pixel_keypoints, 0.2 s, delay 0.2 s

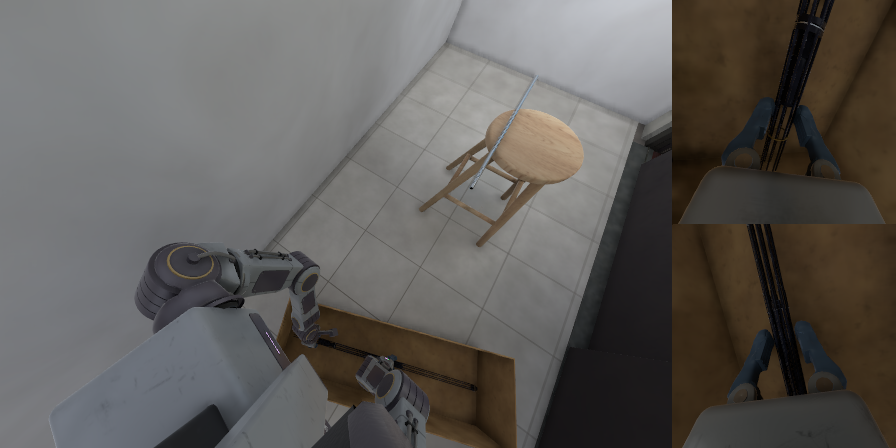R 208 521 835, 53 23 82, -25 96 -11, 25. L -79 445 864, 13 62 78, -25 78 -58, 22. Base. Camera 1027, 0 -36 -93

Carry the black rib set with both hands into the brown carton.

R542719535554700529552709533 L472658534478673539479665524 B500500500
